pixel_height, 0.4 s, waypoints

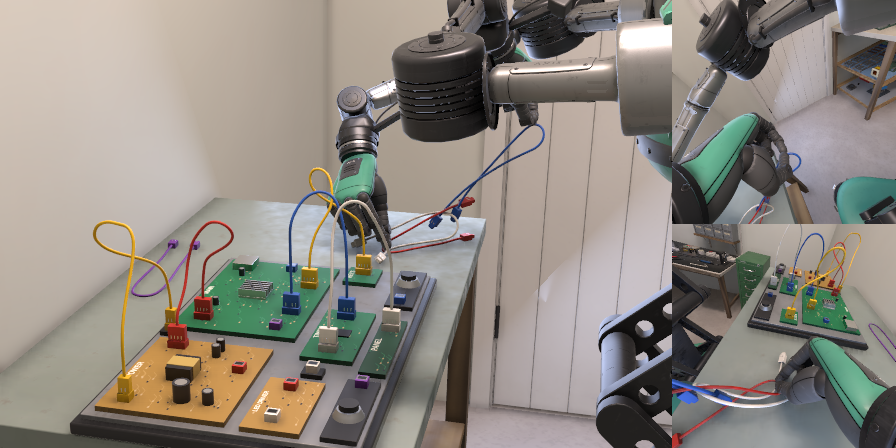R 74 497 1375, 38 91 -18, -42 0 -91, 0, tips 13 38 124, 17 47 124, 6 45 63, -11 43 56, -22 42 51. L 284 324 1385, 28 96 -6, -29 2 -96, 0, tips 17 -40 107, 19 -52 108, 7 -44 65, -10 -42 59, -22 -40 53. Base. Camera 514, 0 32 95, 100 0 0

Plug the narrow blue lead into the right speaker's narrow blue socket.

R384243014t504515495i503487494m500499501r500500500l500500500 L541113210498500494500t501496497i501503498m500500500r500500500l500500500 B500500500
